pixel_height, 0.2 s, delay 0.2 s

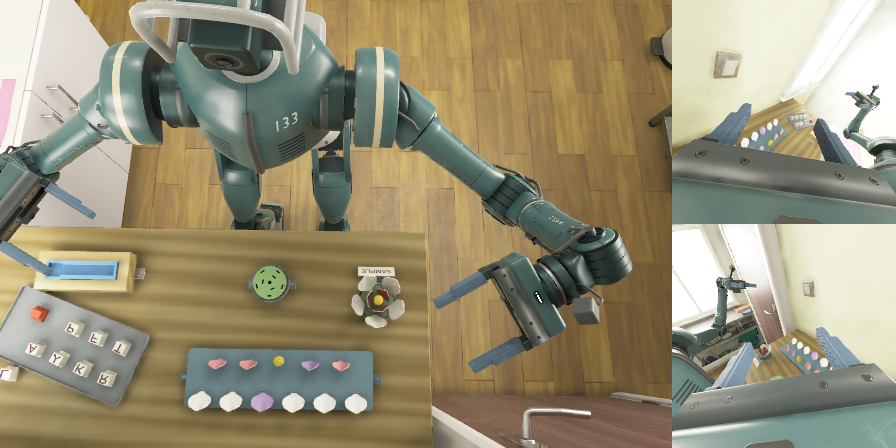R -391 665 154, 85 14 -51, -52 -1 -86, 87. L 169 648 22, -87 18 -46, -50 -25 83, 88. Base. Camera 1087, 0 97 26, 100 0 0

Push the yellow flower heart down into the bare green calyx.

R113273375506525522449 L421342367516476469462 B500500500
